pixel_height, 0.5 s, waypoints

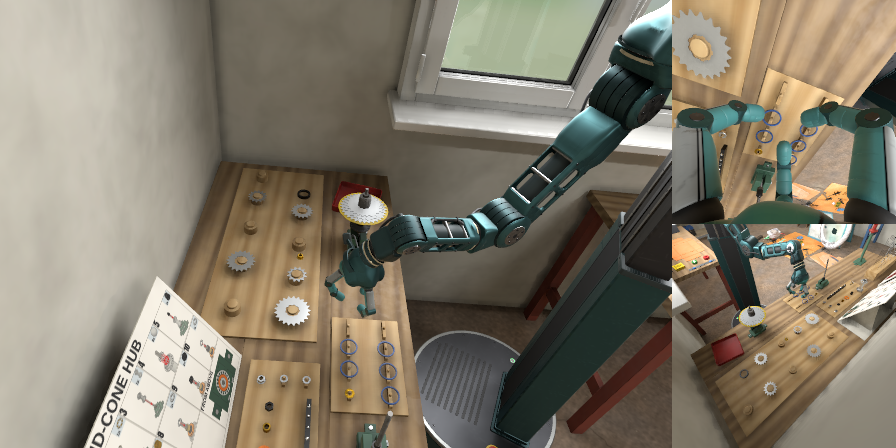R 131 795 638, 0 100 0, 99 0 -16, 45, tips 0 -33 142, 25 15 135, -25 15 136. Base. Camera 914, 7 66 75, 99 -11 0

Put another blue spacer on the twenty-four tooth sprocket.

R350330086500484500501t500502494i502501501m498501501 B500500500
